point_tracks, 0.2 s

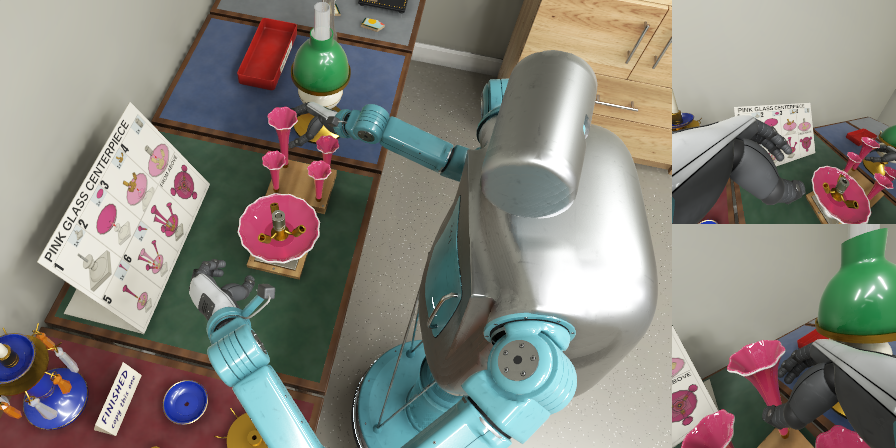R -111 -218 1501, -78 49 38, -28 -82 50, 44, tips 15 17 125, 24 76 125, 6 77 125. L -178 88 1071, 27 -25 93, 92 34 -18, 40, tips 15 -19 125, 24 -74 126, 6 -75 125. Base. Camera 1308, 4 -53 -85
0: (328.0, 105.0, 1.456)
1: (292.6, 142.9, 1.485)
2: (286.3, 123.1, 1.517)
3: (0.015, 0.017, 0.125)
4: (0.024, 0.076, 0.125)
5: (0.006, 0.077, 0.125)
10: (199.5, 299.3, 0.960)
11: (247.9, 280.3, 1.066)
12: (216.6, 268.0, 1.077)
13: (0.015, -0.019, 0.125)
14: (0.024, -0.074, 0.126)
15: (0.006, -0.075, 0.125)
base: (0.000, 0.000, 0.000)

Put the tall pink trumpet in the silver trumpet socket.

0: (323.4, 108.5, 1.461)
1: (288.1, 145.7, 1.492)
2: (282.2, 126.9, 1.522)
3: (0.015, 0.021, 0.124)
4: (0.024, 0.074, 0.125)
5: (0.006, 0.075, 0.125)
10: (199.5, 299.4, 0.959)
11: (247.9, 280.4, 1.066)
12: (216.7, 268.1, 1.076)
14: (0.024, -0.075, 0.126)
